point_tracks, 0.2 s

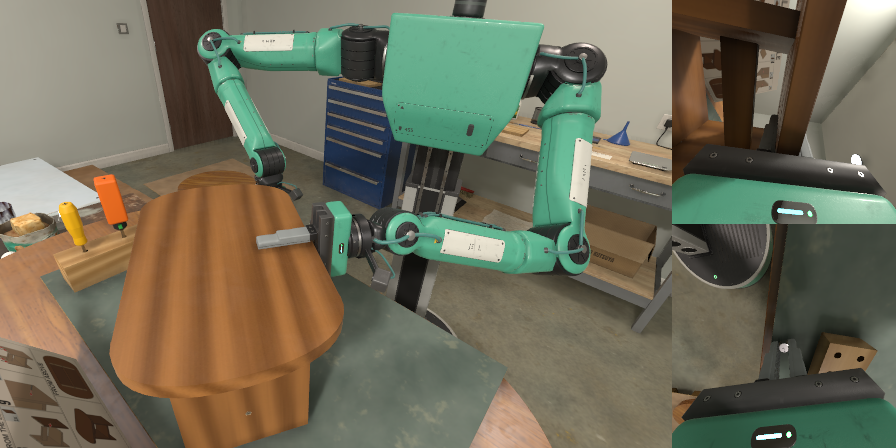R -188 15 1019, -6 84 54, -34 49 -80, 13. L -100 37 501, -94 13 -32, 7 -85 -53, 18. Base. Camera 772, 6 -85 -53
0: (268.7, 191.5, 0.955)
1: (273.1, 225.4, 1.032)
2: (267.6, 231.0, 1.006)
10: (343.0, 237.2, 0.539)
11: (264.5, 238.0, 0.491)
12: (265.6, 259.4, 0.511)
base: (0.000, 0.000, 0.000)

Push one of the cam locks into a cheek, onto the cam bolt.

0: (268.5, 191.3, 0.955)
1: (272.7, 225.6, 1.030)
2: (267.8, 230.5, 1.007)
10: (342.7, 241.9, 0.545)
11: (265.4, 245.9, 0.499)
12: (265.5, 257.1, 0.509)
base: (0.000, 0.000, -0.001)
